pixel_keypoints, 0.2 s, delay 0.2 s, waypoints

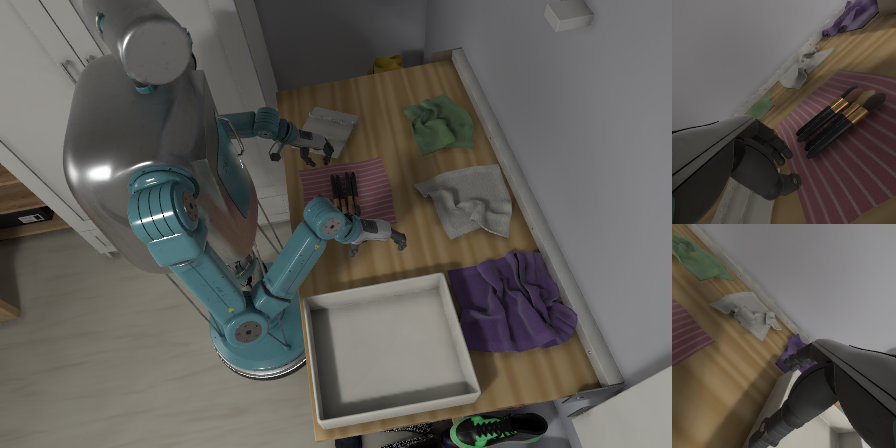R 95 58 1100, 10 54 84, 98 -21 1, 96, tips 15 -12 123, 21 106 124, 4 106 125. L -52 -191 1406, 18 52 84, -97 25 5, 23, tips 15 -28 124, 21 -66 125, 4 -66 125. Base. Camera 1915, -11 -54 -84

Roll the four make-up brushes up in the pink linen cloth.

R537494500515542500561527499t500500500i500500500m500500500 L474367500478408500488404500t500500500i500500500m500501500 B497554500
